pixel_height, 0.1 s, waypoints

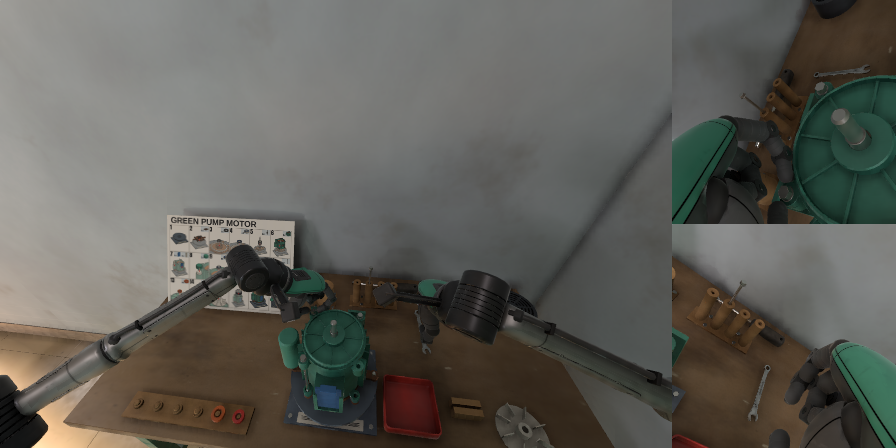R 166 430 284, 1 100 0, 19 0 98, 12, tips 17 28 106, 17 66 108, 6 43 74, -10 40 66, -21 39 60. L -54 482 348, 1 100 0, -78 1 -63, 2, tips 10 -35 106, 26 -59 108, 6 -44 70, -9 -41 62, -22 -41 56. Base. Camera 693, 0 57 82, 100 0 0

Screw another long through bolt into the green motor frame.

R422323262500500500501t499500500i500499501m500500500r500500499l499500499 L312311212500502500503t508502500i492498501m500500500r500500499l501500499 B500500500
